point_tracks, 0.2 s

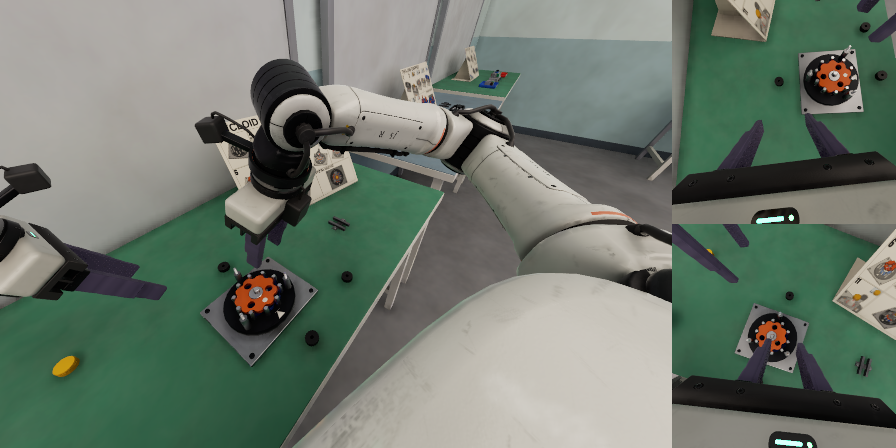R -127 44 400, -33 58 74, 41 -62 67, 47. L -342 99 393, 21 43 88, 86 34 -37, 78. Base. Camera 464, 0 -74 -67
0: (272.2, 203.9, 0.311)
1: (251.6, 261.1, 0.377)
2: (275.1, 235.2, 0.422)
10: (49.3, 259.5, 0.288)
11: (155.8, 292.0, 0.375)
12: (125.6, 267.8, 0.411)
base: (0.000, 0.000, 0.000)

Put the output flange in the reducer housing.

0: (246.7, 224.8, 0.281)
1: (227.4, 287.3, 0.340)
2: (251.0, 254.5, 0.388)
10: (3.3, 268.1, 0.278)
11: (126.1, 290.5, 0.377)
12: (85.2, 276.1, 0.397)
